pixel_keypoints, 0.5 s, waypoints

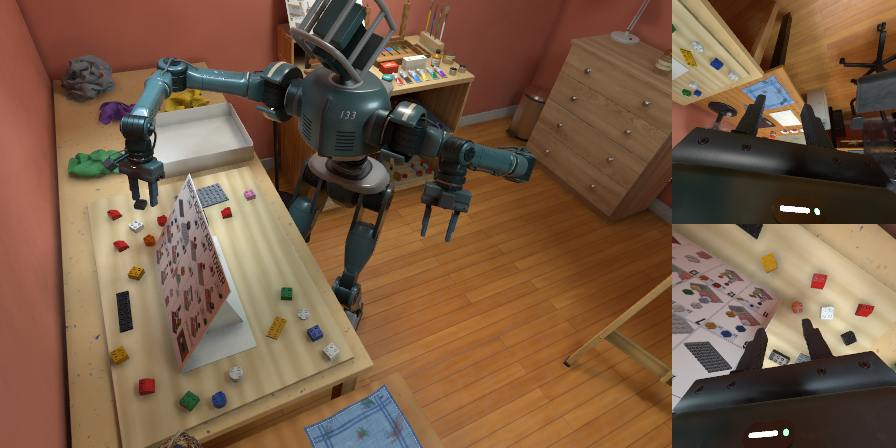R -531 -71 1194, -15 82 55, -93 -31 21, 49. L 248 25 1069, -18 94 30, 97 22 -12, 50. Base. Camera 1037, 7 -70 -71

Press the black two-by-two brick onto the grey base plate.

R292404625313453637291449625 L610444500 B500500500
